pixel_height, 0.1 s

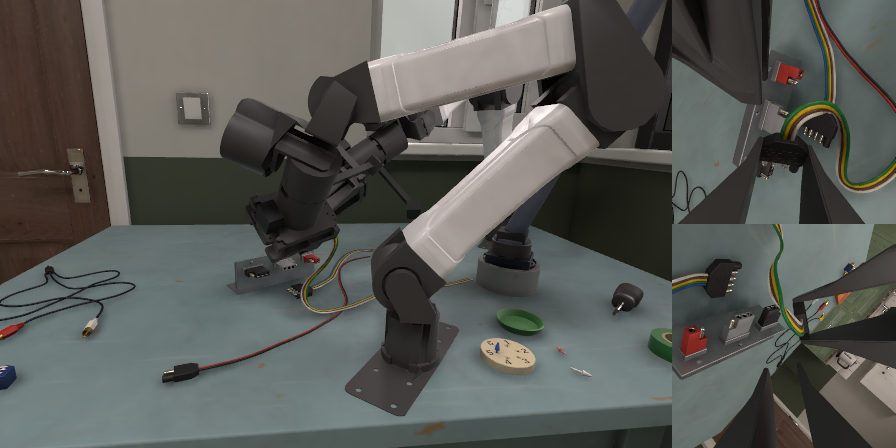R -16 136 578, -79 53 -31, -8 -59 -80, 20. L -37 156 530, -27 72 64, 53 66 -53, 31. Camera 262, 1 25 97, 100 -2 0

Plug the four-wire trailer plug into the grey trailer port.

R323215127500500501500 L309236106500500500490
